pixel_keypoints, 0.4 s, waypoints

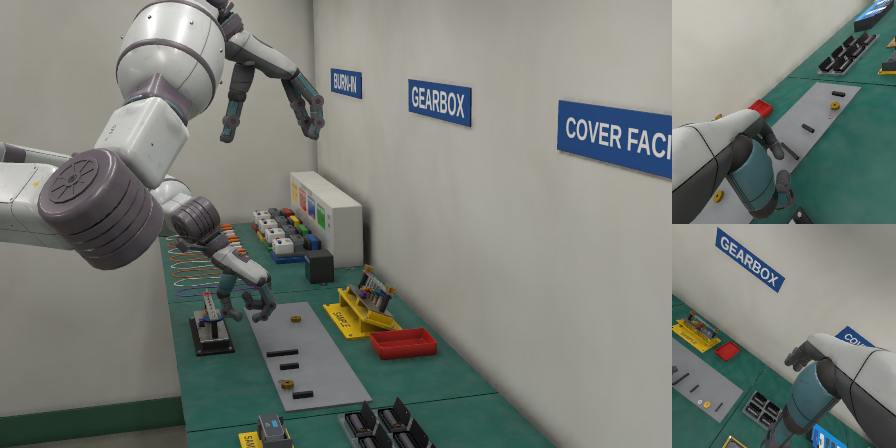R -111 -157 1408, 2 98 22, 94 -10 32, 119, tips 21 -14 152, 30 130 154, 6 130 155. L -194 214 1852, 2 98 17, -99 -1 16, 9, tips 24 -37 134, 26 -79 136, 8 -54 92. Base. Camera 691, -2 -98 -22

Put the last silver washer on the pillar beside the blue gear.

R430250500393363500472355500 L439607425435692425446692426t500500500i500501500m500500500 B500500500
